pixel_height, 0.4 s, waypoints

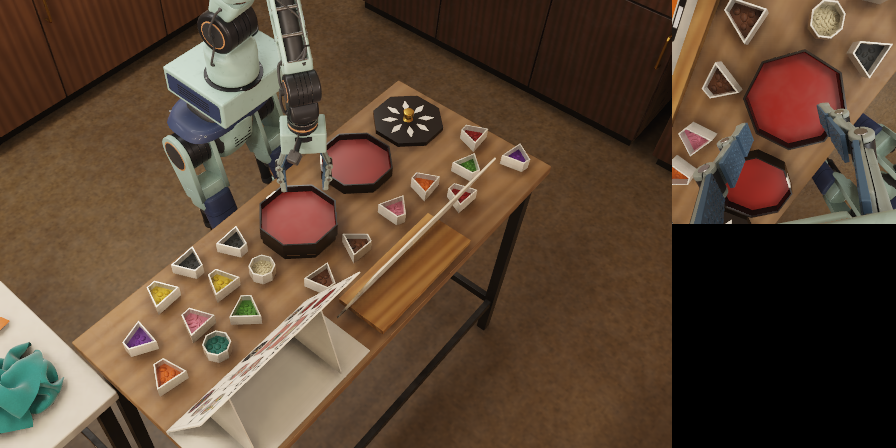R -58 1277 1136, 0 100 2, -100 0 -7, 80. Base. Camera 1479, 1 78 62, 100 -1 0

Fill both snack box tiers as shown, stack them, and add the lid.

R267238106499537500500
